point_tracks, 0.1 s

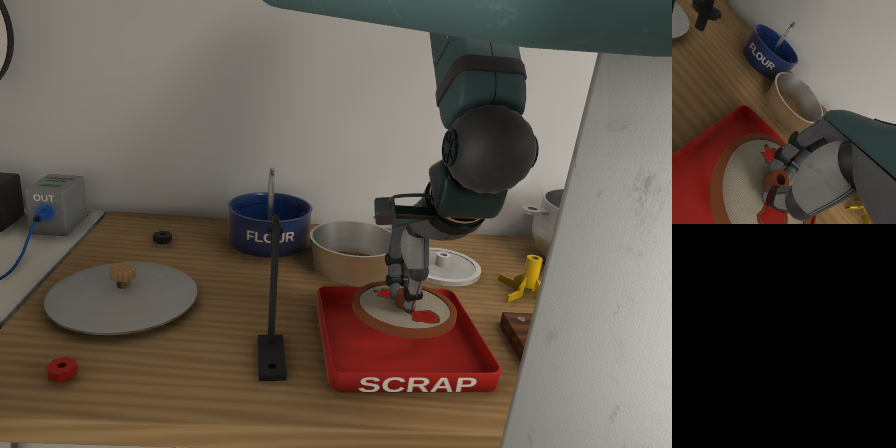R 82 83 659, -9 92 37, -15 -38 91, 13, tips 15 32 124, 24 59 125, 6 60 125. Camera 384, 9 -93 -37
0: (419.2, 197.7, 0.614)
1: (408.3, 300.1, 0.644)
2: (401.0, 286.4, 0.674)
3: (0.015, 0.032, 0.124)
4: (0.024, 0.059, 0.125)
5: (0.006, 0.060, 0.125)

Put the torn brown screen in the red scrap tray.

0: (418.3, 204.0, 0.616)
1: (406.0, 302.6, 0.652)
2: (401.6, 294.0, 0.671)
3: (0.015, 0.045, 0.120)
4: (0.022, 0.052, 0.123)
5: (0.006, 0.053, 0.122)
